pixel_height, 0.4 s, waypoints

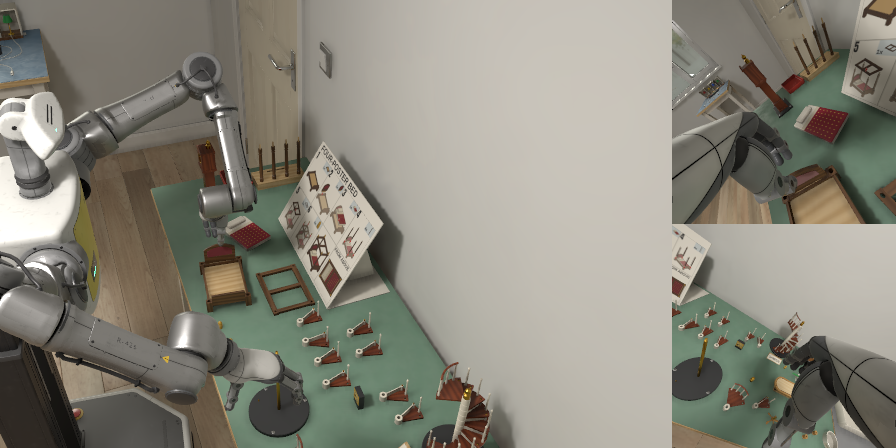R -111 1066 792, 0 100 0, 97 0 25, 104, tips 9 -10 133, 25 112 135, 7 113 135, -11 113 131. L -293 1253 1467, 0 100 -1, 31 -1 -95, 24, tips 15 -31 134, 25 -70 135, 6 -71 135, -11 -72 132. Base. Camera 1376, 2 63 77, 100 -3 0

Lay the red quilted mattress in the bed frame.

R261394311500500500500 L219223148500466500532t497517500i500482500m500483500r500482500 B500500500
